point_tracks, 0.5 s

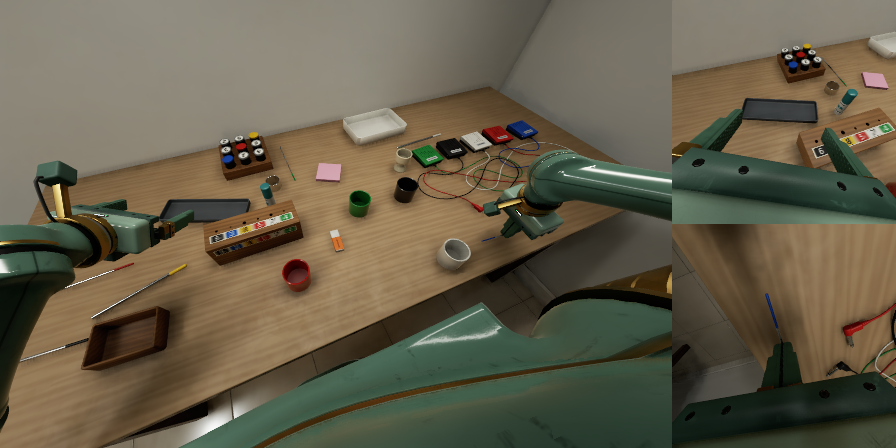R 434 19 564, 22 50 84, -29 -79 54, 1. L -343 -24 423, -7 -33 94, 98 16 13, 110. Base. Camera 1311, 0 -57 -82
0: (531.8, 203.6, 0.463)
1: (510.4, 234.1, 0.558)
2: (504.4, 227.3, 0.569)
10: (92.9, 233.9, 0.310)
11: (189.9, 215.9, 0.431)
12: (115.4, 204.5, 0.415)
base: (0.000, 0.000, 0.000)

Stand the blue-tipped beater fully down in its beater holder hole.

0: (569.2, 156.8, 0.371)
1: (525.3, 204.7, 0.468)
2: (518.7, 197.5, 0.478)
10: (92.3, 234.0, 0.309)
11: (189.6, 215.8, 0.430)
12: (114.9, 204.4, 0.414)
